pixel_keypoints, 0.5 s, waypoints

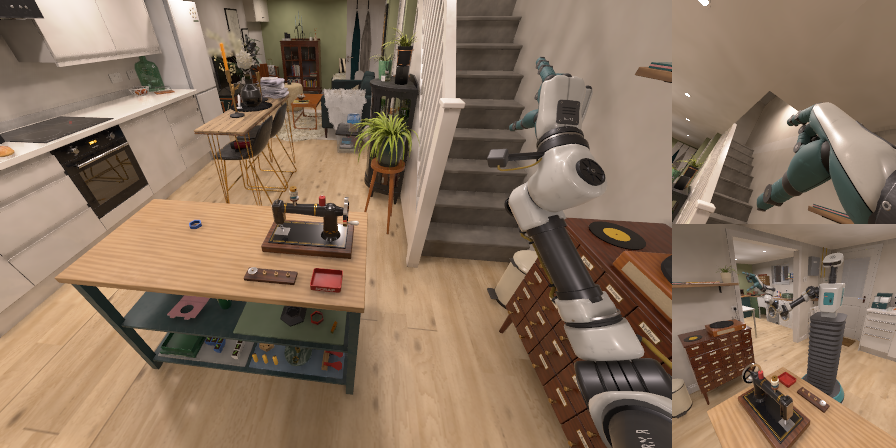R 379 -253 513, 15 -51 85, 7 -85 -52, 72, tips 15 -12 123, 15 106 124, 6 43 74, -10 40 66, -21 39 60. Base. Head -9 37. Camera 748, 0 -79 -61

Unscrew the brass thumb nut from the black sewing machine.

R692367639643382606679341652t500500500i500500500m500500500r500500500l500500500
